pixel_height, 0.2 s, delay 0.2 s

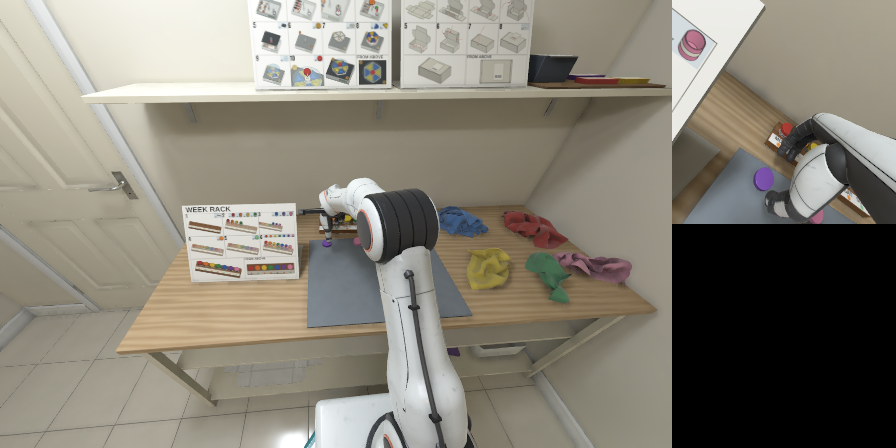R -33 655 750, 0 100 1, -6 -1 100, 64, tips 21 24 177, 34 109 179, 9 109 178, -14 57 94, -31 56 84. Base. Camera 736, 0 63 78, 100 0 0

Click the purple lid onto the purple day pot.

R325237052500499500501t500500500i500501500m500501500r500500500l500500500 B500500500
